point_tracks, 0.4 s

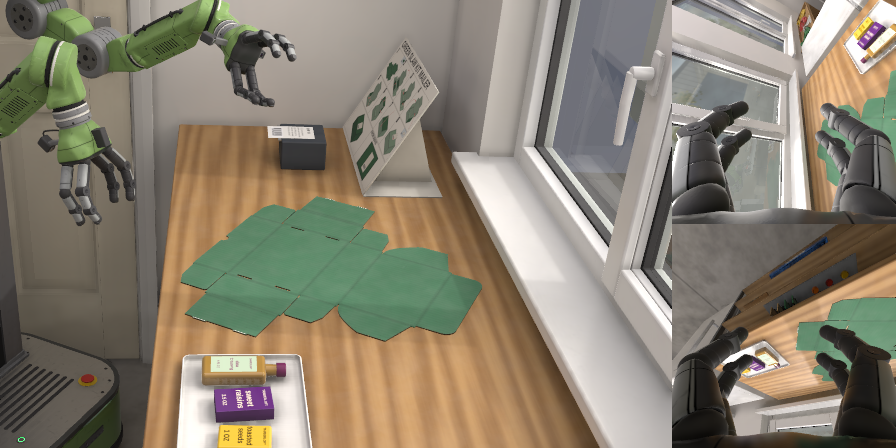R -398 -32 1595, 25 91 33, 39 -41 83, 80, tips 18 -48 147, 18 48 147, -18 48 147, -18 -48 147. L -118 -271 1712, 54 58 -61, -43 81 39, 80, tips 18 48 147, 18 -48 147, -18 -48 147, -18 48 147. Base. Camera 954, 7 -88 -47
0: (80.0, 138.8, 1.555)
1: (86.1, 216.0, 1.554)
2: (120.5, 193.3, 1.636)
3: (0.018, -0.048, 0.147)
4: (0.018, 0.048, 0.147)
5: (-0.018, 0.048, 0.147)
6: (-0.018, -0.048, 0.147)
10: (239.8, 46.2, 1.785)
11: (260.2, 99.7, 1.732)
12: (282.2, 52.3, 1.693)
13: (0.018, 0.048, 0.147)
14: (0.018, -0.048, 0.147)
15: (-0.018, -0.048, 0.147)
16: (-0.018, 0.048, 0.147)
base: (0.000, 0.000, 0.000)

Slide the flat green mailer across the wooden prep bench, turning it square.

0: (80.1, 138.7, 1.555)
1: (86.1, 216.0, 1.554)
2: (120.5, 193.2, 1.636)
3: (0.018, -0.047, 0.147)
10: (245.3, 50.0, 1.814)
11: (258.4, 113.9, 1.800)
12: (289.5, 79.8, 1.749)
